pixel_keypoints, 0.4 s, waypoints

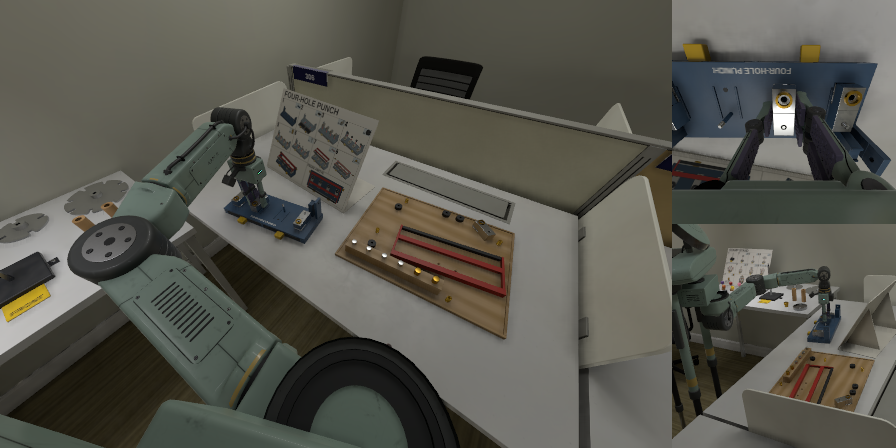R -248 -76 719, 0 67 75, -91 -32 28, 26. Base. Head 12 48. Camera 543, 0 -67 -74

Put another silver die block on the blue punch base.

R412420511427469512419464508 B500500500
